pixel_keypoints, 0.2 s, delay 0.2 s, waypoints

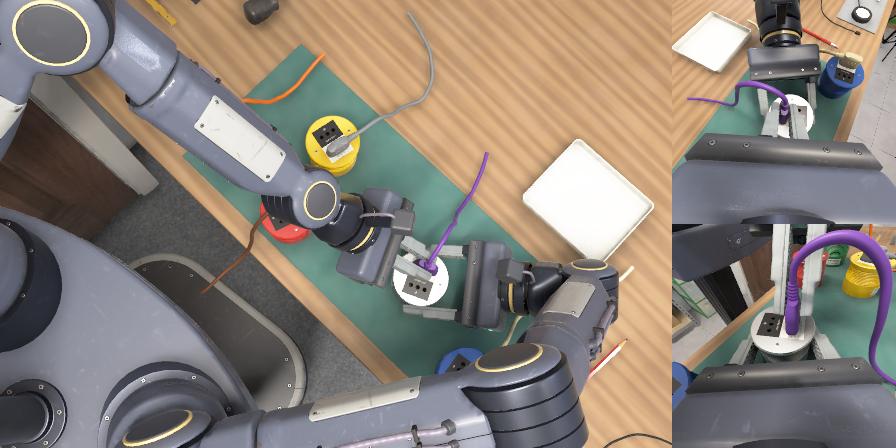R 110 77 1006, -90 -4 44, 14 -97 19, 69. L 112 52 955, 68 38 63, -34 92 -19, 13. Camera 1034, 0 -20 -98

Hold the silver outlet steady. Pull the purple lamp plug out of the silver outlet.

R666593506575626507582541505 L526504488583568491588546488
